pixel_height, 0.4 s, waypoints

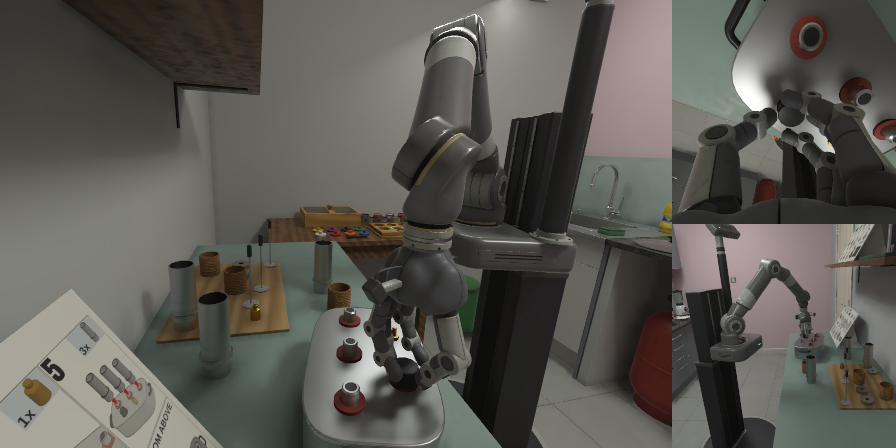R 119 292 377, 0 100 -1, -59 1 81, 40, tips 0 -21 173, 30 5 170, 0 42 180, -30 8 172. Base. Camera 419, 1 24 97, 100 -4 0

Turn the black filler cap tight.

R410362127501501500517t500482502i500540508m500499498r500527506
